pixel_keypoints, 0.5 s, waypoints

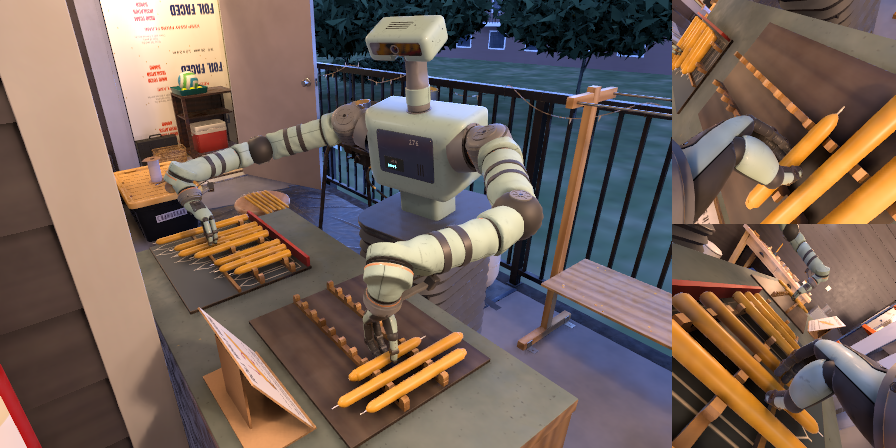R -347 43 1234, 15 94 30, 55 18 -82, 20, tips 13 23 105, 19 55 105, 4 56 106. L 95 239 814, 27 96 9, 49 -5 -87, 18, tips 13 -23 105, 18 -53 105, 4 -53 105. Base. Camera 1468, -4 -90 -44

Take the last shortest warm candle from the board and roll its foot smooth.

R368443477376502485380510477t500498500i499502500m500502500 L533585491553680501546676483t502479493i499512496m500507497 B500500500
